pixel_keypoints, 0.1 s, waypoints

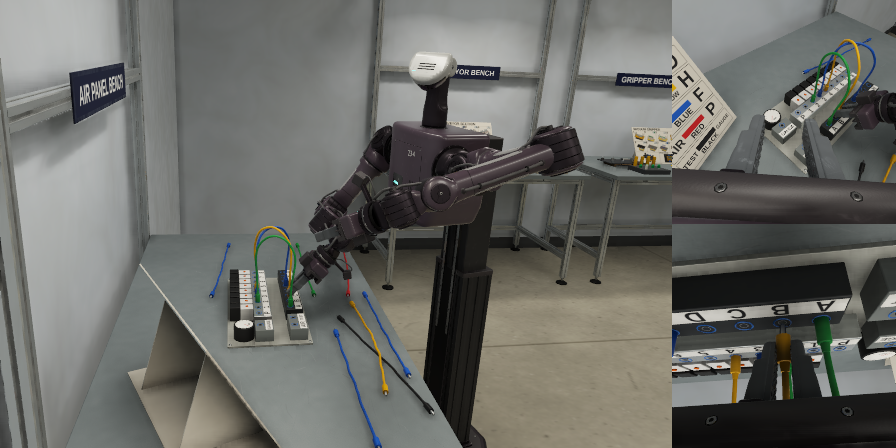R -129 188 1618, -71 70 9, 18 31 -94, 12. L -21 23 1257, -72 26 65, 61 -21 76, 33. Base. Camera 742, 5 -95 -30

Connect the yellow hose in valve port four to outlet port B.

R484557501454599498455603505 L530493500497510500482518500 B500500500
